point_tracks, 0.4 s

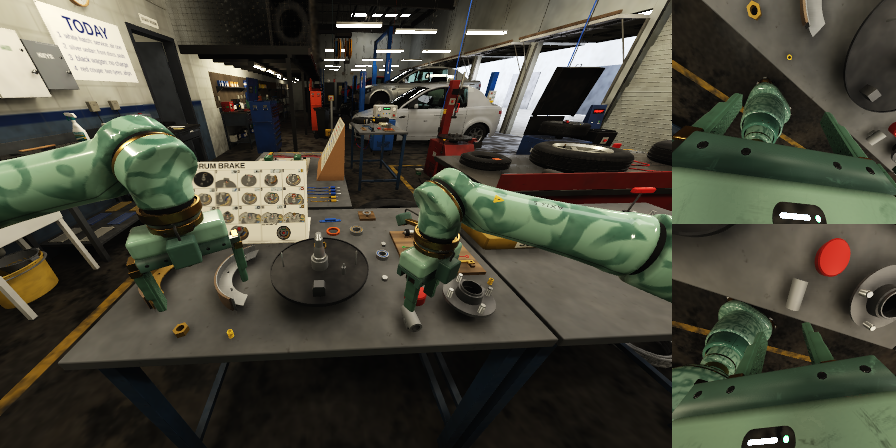R 166 143 441, 1 86 51, 82 -30 49, 50. L -216 103 369, 0 86 52, 86 -26 44, 110. Base. Head 14 31. Camera 1345, 0 -86 -51
0: (431.8, 246.3, 0.380)
1: (407.2, 304.0, 0.424)
2: (430.0, 287.9, 0.458)
10: (177.2, 223.0, 0.307)
11: (244.7, 271.3, 0.397)
12: (156.0, 302.0, 0.340)
base: (0.000, 0.000, 0.000)
head: (0.251, 0.534)

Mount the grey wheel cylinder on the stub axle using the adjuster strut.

0: (422.5, 258.3, 0.436)
1: (397.3, 302.7, 0.493)
2: (427.0, 298.3, 0.502)
10: (177.2, 223.0, 0.307)
11: (244.7, 271.4, 0.397)
12: (156.0, 302.1, 0.340)
